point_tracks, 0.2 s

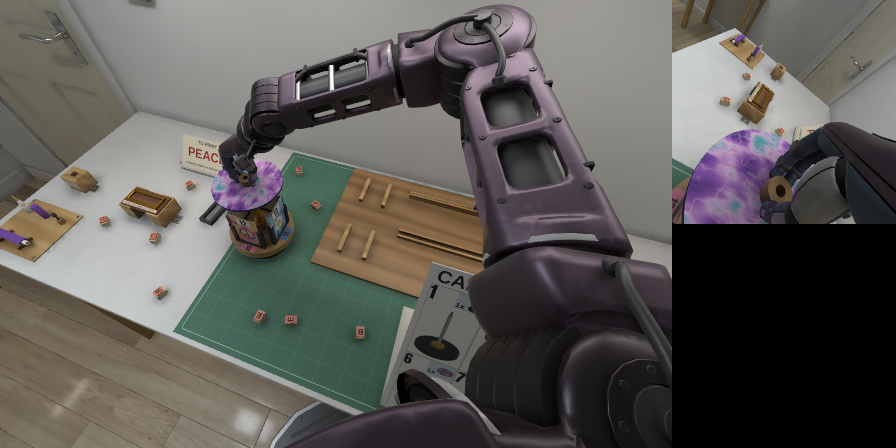R -178 -88 591, 0 59 80, -86 -41 30, 18, tips 13 23 105, 20 53 105, 5 54 105, -9 35 47, -18 35 43. Base. Head -26 54. Camera 1427, 0 -59 -81
0: (225.9, 125.3, 0.494)
1: (251.2, 181.4, 0.585)
2: (236.3, 174.4, 0.596)
3: (0.013, 0.023, 0.105)
4: (0.020, 0.053, 0.105)
5: (0.005, 0.054, 0.105)
6: (-0.009, 0.035, 0.047)
7: (-0.018, 0.035, 0.043)
base: (0.000, 0.000, 0.000)
head: (-0.451, 0.940)

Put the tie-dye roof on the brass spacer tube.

0: (227.3, 128.0, 0.497)
1: (248.5, 181.7, 0.590)
2: (239.4, 177.5, 0.597)
3: (0.014, 0.037, 0.101)
4: (0.019, 0.046, 0.104)
5: (0.005, 0.047, 0.103)
7: (-0.018, 0.034, 0.044)
head: (-0.449, 0.939)
